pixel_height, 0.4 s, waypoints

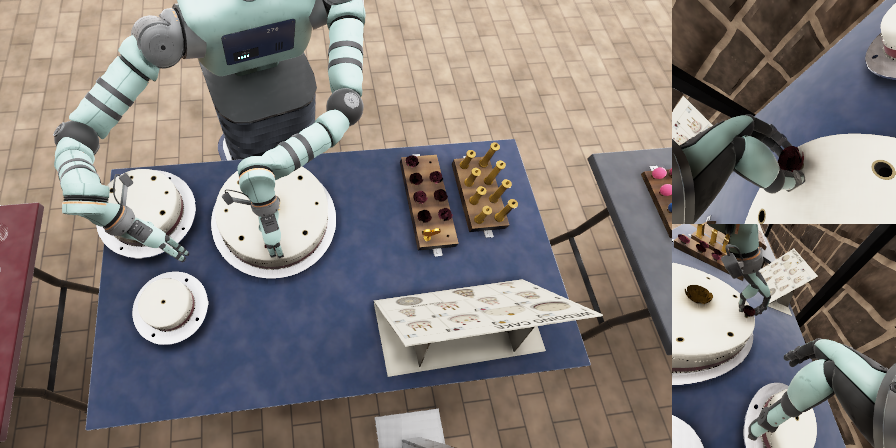R -339 923 340, 7 99 11, 85 -1 -53, 81, tips 13 -10 103, 18 89 104, 3 90 105. L -110 1000 370, 0 100 0, -37 0 93, 29, tips 12 -17 104, 18 -59 105, 3 -59 105. Base. Camera 1117, 4 92 39, 100 -5 0

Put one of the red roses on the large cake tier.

R166243194500500500500t500500500i500500500 L272246106500500500485t500493499i500505499m500502499 B500500500
